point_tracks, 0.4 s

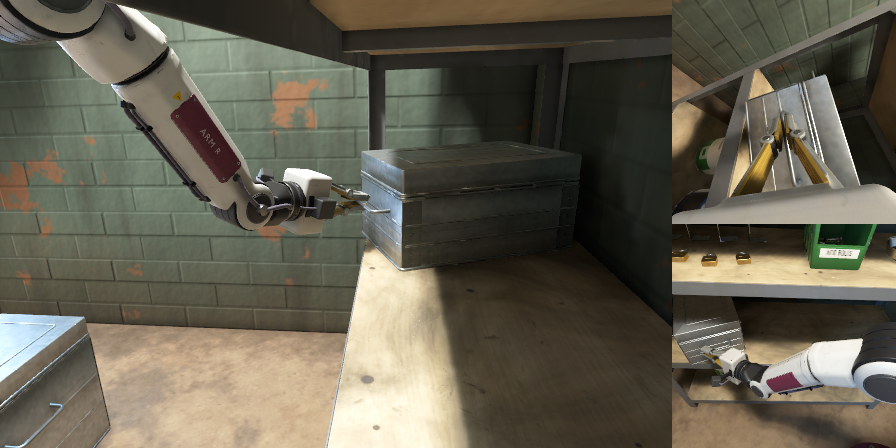R 42 -44 861, 64 -4 77, 22 -95 -23, 6. Camera 789, -3 -95 -30
0: (314.6, 200.2, 0.769)
1: (355.5, 206.4, 0.864)
2: (358.6, 193.3, 0.858)

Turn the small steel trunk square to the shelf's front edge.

0: (308.6, 202.5, 0.763)
1: (352.9, 207.0, 0.855)
2: (355.1, 196.6, 0.850)
